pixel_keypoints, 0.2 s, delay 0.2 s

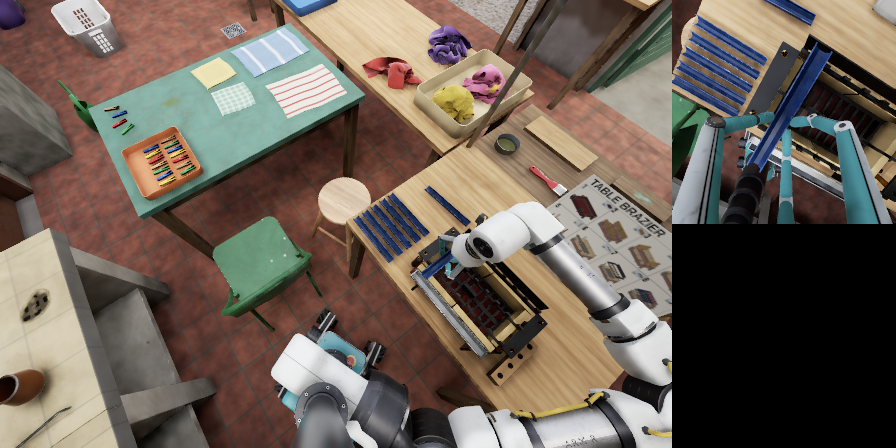R 332 105 824, 6 27 96, 59 77 -25, 22, tips 0 -23 199, 10 11 197, -10 11 196. Base. Camera 973, -1 -41 -91

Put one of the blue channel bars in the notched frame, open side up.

R626542502607547500613558504t500515496i493490496m505492498 B500500500
